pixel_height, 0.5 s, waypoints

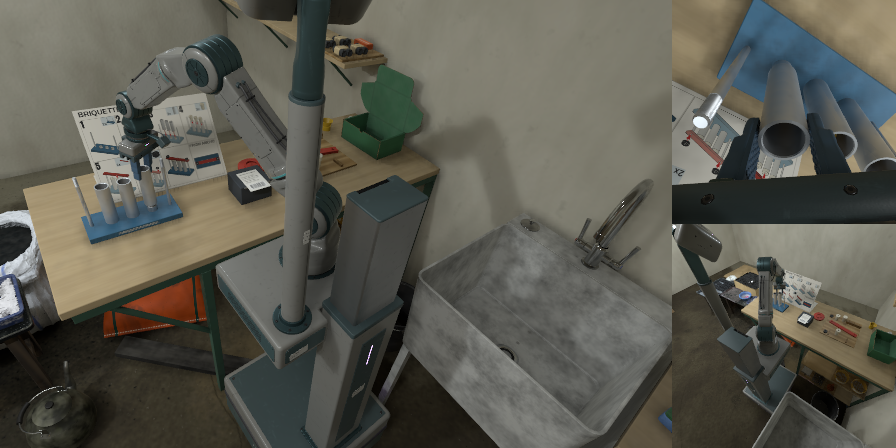R -505 702 991, -12 99 3, -29 0 -96, 38. Base. Camera 866, 7 65 76, 99 -11 0

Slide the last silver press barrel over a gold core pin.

R143175148500500500490 B500500500
